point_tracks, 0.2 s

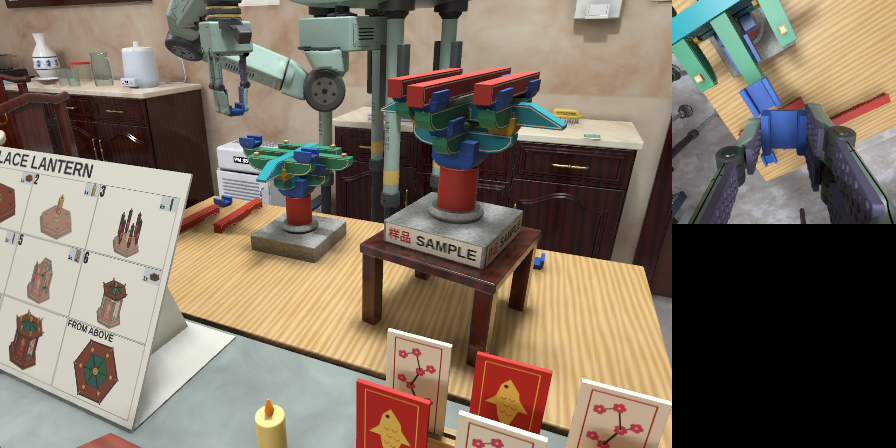R -204 -239 911, 2 92 39, -81 24 -54, 33. Base. Camera 421, -2 -92 -39
0: (225.3, 36.6, 0.864)
1: (244.2, 100.7, 0.925)
2: (219.3, 103.4, 0.897)
base: (0.000, 0.000, 0.000)

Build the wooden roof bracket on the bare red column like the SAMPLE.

0: (244.5, 31.7, 0.876)
1: (259.1, 95.2, 0.938)
2: (241.1, 97.8, 0.909)
